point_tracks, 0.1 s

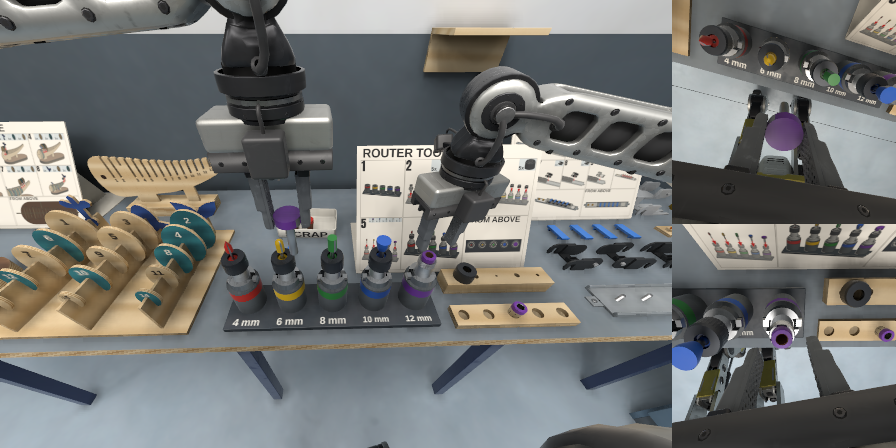R 171 27 379, 0 75 67, 97 -17 18, 44. L -60 -9 277, 0 75 66, 100 -4 5, 33. Base. Camera 463, 0 -75 -66
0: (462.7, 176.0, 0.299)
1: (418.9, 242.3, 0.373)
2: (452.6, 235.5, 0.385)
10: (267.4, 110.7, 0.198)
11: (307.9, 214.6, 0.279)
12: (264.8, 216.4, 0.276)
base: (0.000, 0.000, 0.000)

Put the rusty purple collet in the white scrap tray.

0: (455.1, 192.7, 0.316)
1: (414.3, 253.0, 0.390)
2: (446.7, 246.3, 0.401)
10: (267.6, 110.2, 0.198)
11: (304.1, 214.5, 0.278)
12: (269.1, 216.0, 0.276)
